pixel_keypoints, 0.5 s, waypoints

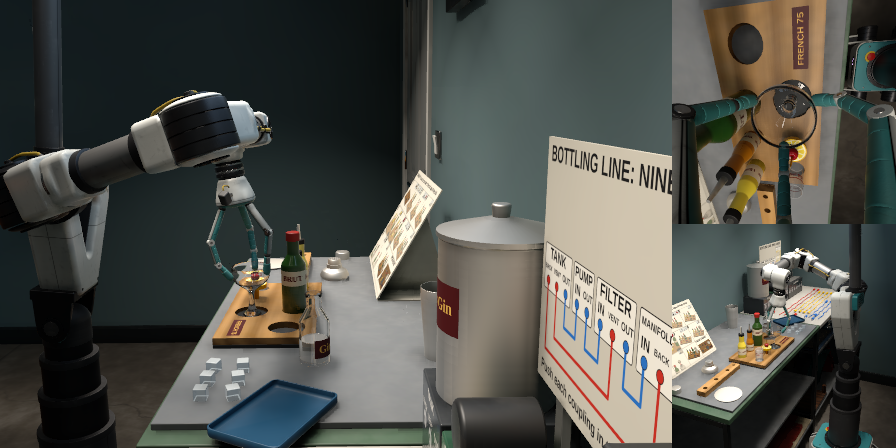R -184 99 1340, 18 97 16, -81 5 58, 76, tips 0 -44 199, 39 22 199, -39 22 199. Base. Camera 481, -2 -98 -19

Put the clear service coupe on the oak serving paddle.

R403489501432569499397570502t500499500i501501500m499501500 B500500500
